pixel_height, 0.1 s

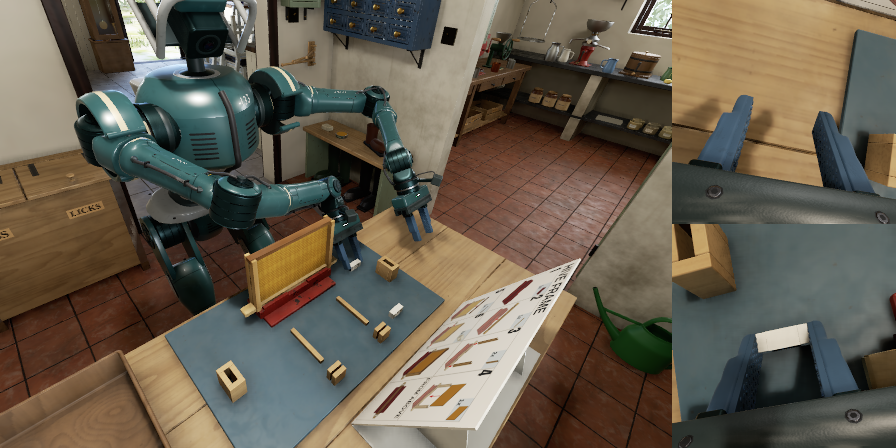R 92 620 663, 40 81 -43, -73 -1 -68, 37. L 282 551 720, 41 81 -42, -71 0 -71, 48. Base. Camera 648, 4 60 80, 100 -7 0

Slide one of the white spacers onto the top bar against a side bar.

R352259033500500500463 L422232097 B500500500
